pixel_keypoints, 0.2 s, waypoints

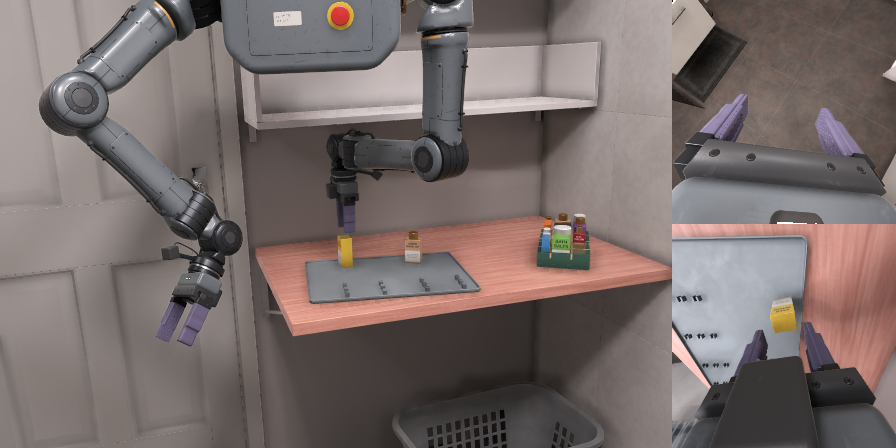R 27 3 1636, 5 97 26, -25 -24 94, 52. L -302 210 1154, -34 87 -35, -61 8 79, 94. Base. Camera 536, -4 -97 -25

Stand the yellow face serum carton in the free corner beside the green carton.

R505436501511507501504497501 L366579500 B500500500
